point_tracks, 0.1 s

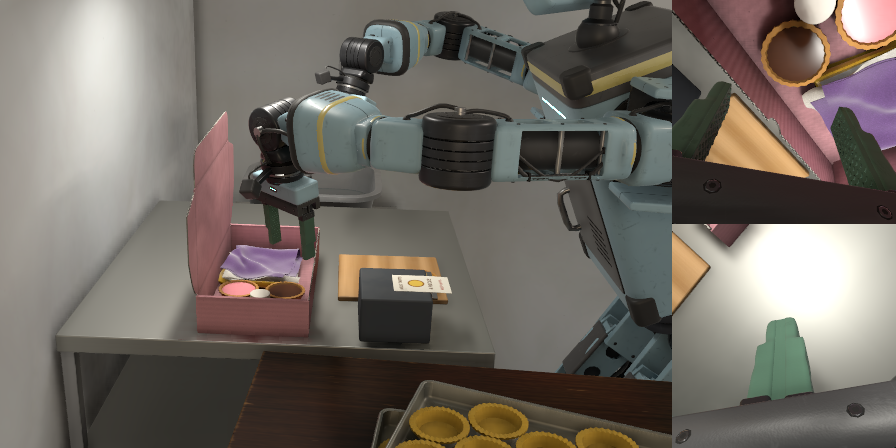R -6 -148 1565, -29 96 0, -80 -24 55, 0. L -74 32 1263, 7 90 44, -68 -28 67, 76. Base. Camera 580, 3 -94 -35
0: (348.7, 95.1, 1.565)
1: (335.9, 151.9, 1.560)
2: (328.2, 150.1, 1.571)
10: (283.3, 175.8, 1.210)
11: (272.2, 234.1, 1.295)
12: (309.3, 251.2, 1.231)
base: (0.000, 0.000, 0.000)

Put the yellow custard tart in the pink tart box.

0: (348.7, 95.1, 1.565)
1: (335.9, 151.8, 1.560)
2: (328.1, 150.0, 1.571)
10: (293.1, 171.8, 1.215)
11: (283.4, 229.9, 1.301)
12: (317.7, 247.7, 1.233)
